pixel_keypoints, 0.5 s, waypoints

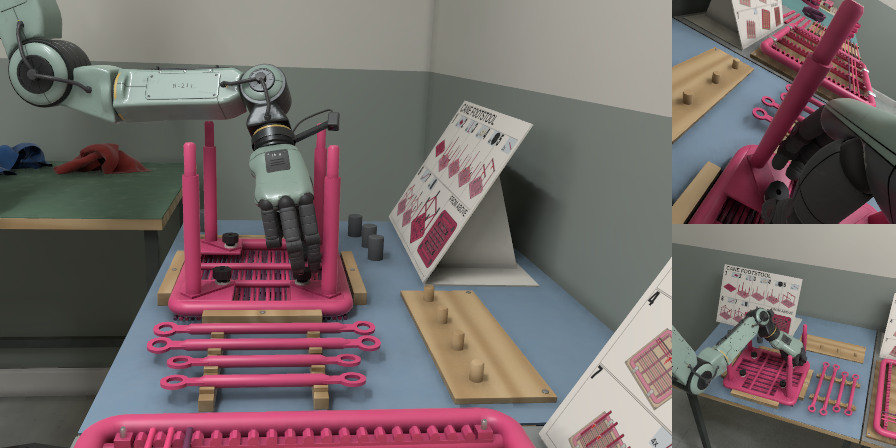R -45 46 953, 14 95 27, 8 26 -96, 33, tips 19 30 149, 30 82 150, 8 82 150, -13 48 79. Base. Camera 372, 3 -96 -27

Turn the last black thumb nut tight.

R453432502466543500467559505t500501500i500499500m500499500r500500500 B500500500
